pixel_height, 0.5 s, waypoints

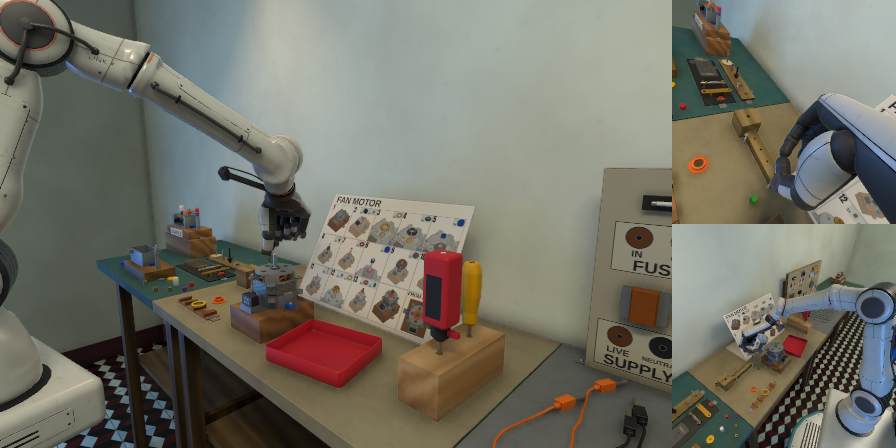R -166 239 964, -19 97 12, 14 -10 99, 0, tips 25 55 155, 26 77 157, 9 62 97, -14 59 87, -30 57 78. Base. Camera 366, 0 17 99, 100 1 0

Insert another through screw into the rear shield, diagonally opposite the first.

R290240177499497501500t500503499i501496498m500501500r500500500l501500499 B500500500
